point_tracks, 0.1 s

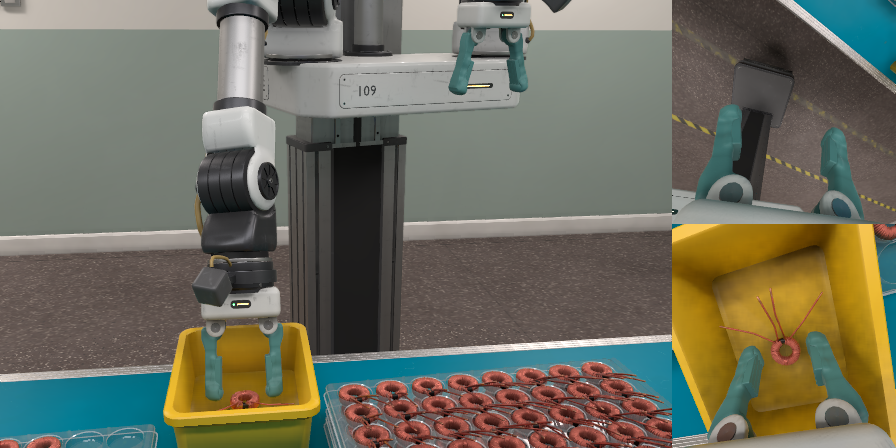R -88 153 641, 4 100 -6, -99 3 -11, 40. L 183 -168 793, 0 96 29, -91 12 -40, 72. Camera 358, 0 -96 -29
0: (239.1, 257.5, 0.648)
1: (274.5, 380.2, 0.644)
2: (211.7, 384.0, 0.638)
10: (495.4, -25.1, 0.759)
11: (455.9, 83.4, 0.775)
12: (519.1, 80.8, 0.812)

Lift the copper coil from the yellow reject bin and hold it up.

0: (239.7, 262.5, 0.647)
1: (275.1, 385.3, 0.644)
2: (212.2, 389.2, 0.637)
10: (495.4, -25.0, 0.759)
11: (455.9, 83.4, 0.775)
12: (519.1, 80.9, 0.811)
